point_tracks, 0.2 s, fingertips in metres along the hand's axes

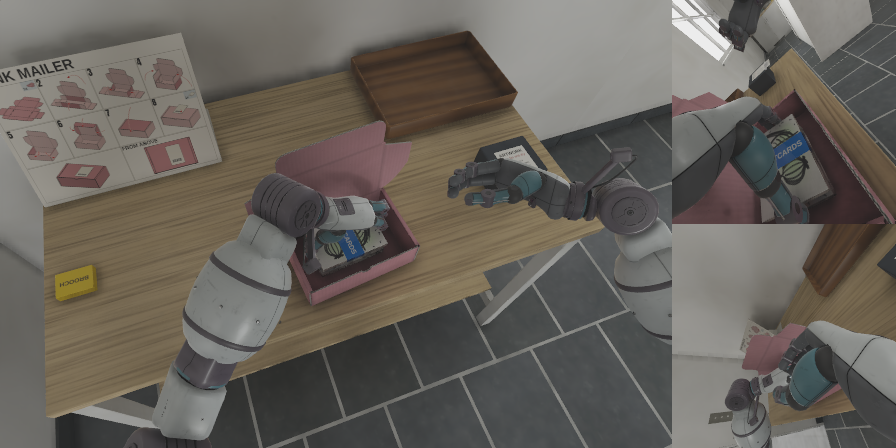R 224 -57 731, -95 22 -23, -31 -51 80, 30, tips 21 33 153, 30 83 154, 6 84 154. L 23 27 890, -6 37 93, -91 37 -20, 119, tips 22 25 144, 30 -138 149, 6 -139 150. Base. Camera 1658, 1 -50 -87
0: (524.3, 176.0, 0.759)
1: (473.7, 196.5, 0.711)
2: (457.2, 183.4, 0.751)
3 thumb: (0.021, 0.033, 0.153)
4 index: (0.030, 0.083, 0.154)
5 middle: (0.006, 0.084, 0.154)
10: (351.4, 213.5, 0.779)
11: (315.5, 248.5, 0.876)
12: (375.4, 223.5, 0.904)
13 thumb: (0.022, 0.025, 0.144)
14 index: (0.030, -0.138, 0.149)
15 middle: (0.006, -0.139, 0.150)
base: (0.000, 0.000, 0.000)

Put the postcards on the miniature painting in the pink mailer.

0: (524.4, 175.8, 0.758)
1: (473.8, 196.4, 0.710)
2: (457.2, 183.2, 0.751)
4 index: (0.030, 0.084, 0.154)
10: (350.3, 218.7, 0.803)
11: (315.6, 252.1, 0.901)
12: (373.9, 227.6, 0.929)
13 thumb: (0.021, 0.023, 0.145)
14 index: (0.029, -0.127, 0.153)
15 middle: (0.006, -0.134, 0.151)
